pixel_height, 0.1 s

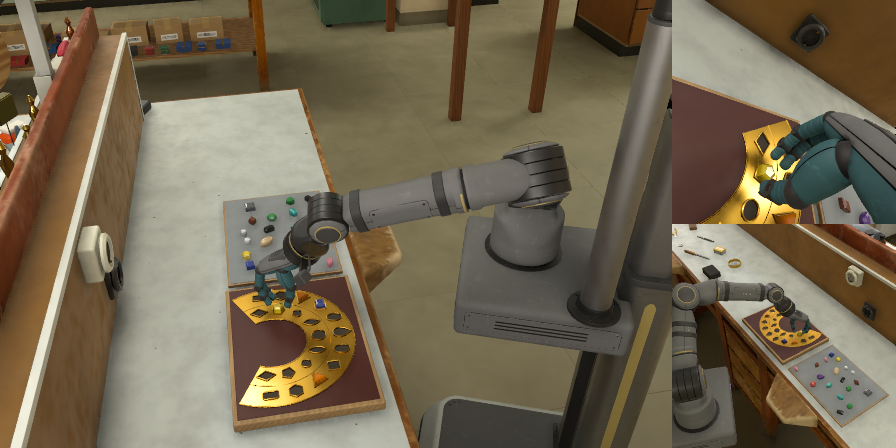R -120 767 875, 4 100 -1, -89 4 45, 21, tips 13 22 105, 20 56 105, 5 56 105. Base. Camera 808, -1 57 82, 100 3 0

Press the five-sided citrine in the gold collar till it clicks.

R285297045497500495501t500500500i500501500m500501501 B500500500
